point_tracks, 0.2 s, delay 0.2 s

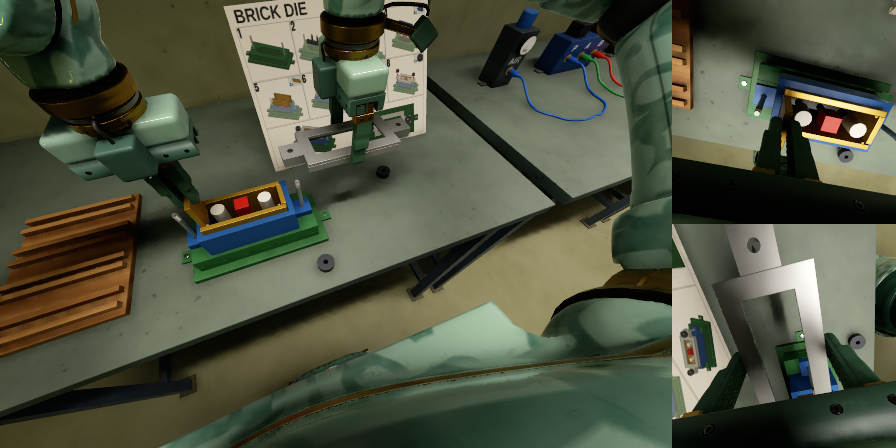R 17 -140 366, 0 53 85, 35 79 -50, 80. L -211 -39 314, 0 52 85, 94 -30 19, 8. Base. Camera 397, 0 -53 -85
0: (350.2, 49.0, 0.264)
1: (334.8, 119.4, 0.391)
2: (358.2, 156.6, 0.341)
10: (111.0, 113.9, 0.211)
11: (194.1, 192.0, 0.316)
12: (173.1, 197.4, 0.311)
base: (0.000, 0.000, 0.000)

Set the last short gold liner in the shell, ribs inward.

0: (350.3, 46.7, 0.262)
1: (335.9, 119.9, 0.386)
2: (357.0, 153.4, 0.341)
10: (131.7, 140.7, 0.235)
11: (200.3, 205.6, 0.339)
12: (186.2, 209.5, 0.335)
